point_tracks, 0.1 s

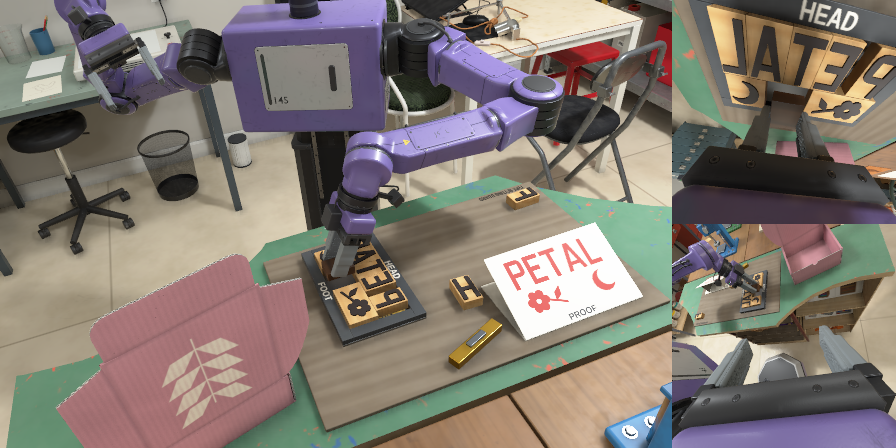R -391 -261 1065, 54 84 -7, -84 52 -17, 94. L 0 69 992, -26 83 50, 33 56 -76, 37. Base. Camera 738, -10 -78 -62
0: (102.4, 38.3, 1.073)
1: (159.9, 74.9, 1.075)
2: (107.1, 103.0, 1.055)
10: (353.0, 205.2, 0.932)
11: (340.1, 271.0, 0.970)
12: (329.6, 251.6, 1.014)
base: (0.000, 0.000, 0.000)

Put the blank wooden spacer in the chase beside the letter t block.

10: (353.3, 206.4, 0.933)
11: (339.5, 270.5, 0.975)
12: (330.6, 254.1, 1.012)
